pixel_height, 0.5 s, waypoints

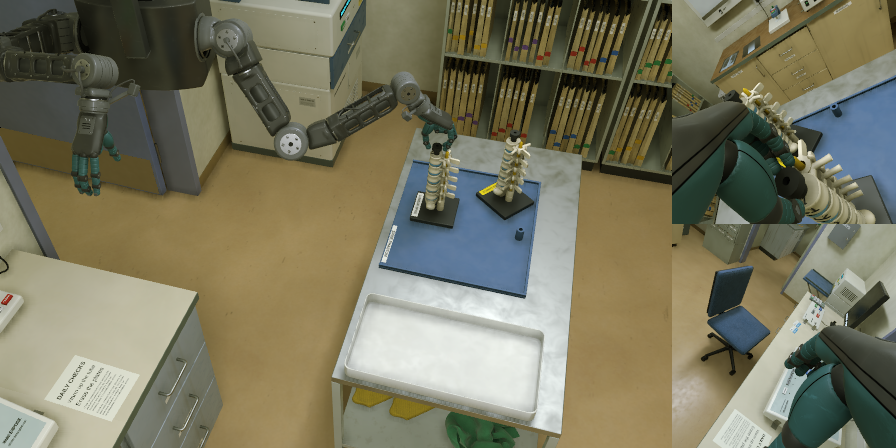R -534 1015 1131, 2 100 -3, -21 -3 -98, 96, tips 15 -12 123, 21 106 124, 4 106 125, -13 107 122. L 274 1320 1573, 0 100 0, -100 0 3, 34, tips 15 -22 124, 24 -70 126, 6 -71 125, -10 -40 66. Base. Camera 1604, -1 72 69, 100 2 0

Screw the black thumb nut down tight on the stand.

Rt500500500 L438135319500500500499t500500500i500500500m500499500r500500500 B500500500
